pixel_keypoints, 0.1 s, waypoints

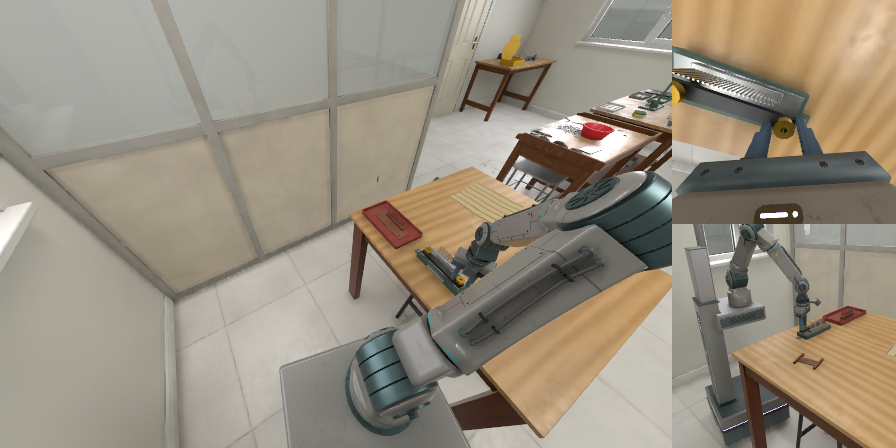R 431 192 773, -1 71 71, 80 43 -42, 37. Base. Camera 1515, 0 -70 -71

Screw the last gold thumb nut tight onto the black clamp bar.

R639550500620579490626584510 B500500500
